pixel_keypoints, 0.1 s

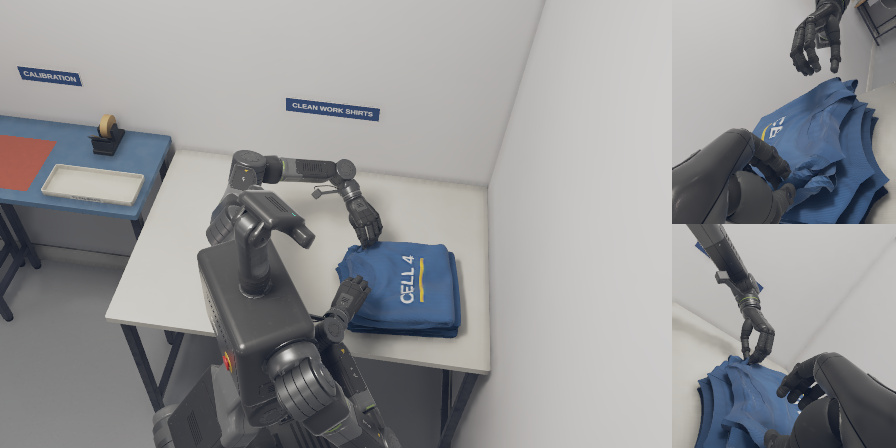R 41 196 1819, 21 13 97, 37 -93 5, 37, tips 15 22 124, 21 74 125, 4 76 125, -12 74 122, -27 76 109. L 85 57 2001, 17 87 47, -46 -35 81, 0, tips 17 -46 120, 21 -59 125, 5 -57 124, -12 -54 122, -27 -56 109. Base. Camera 2444, 4 -65 -76

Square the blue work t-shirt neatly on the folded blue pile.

R510606492513625491521600493t500508498i500494499m500496499r500500500l500498500 L521475500t502481491i499517494m500507497r500500500l500500500 B500500500
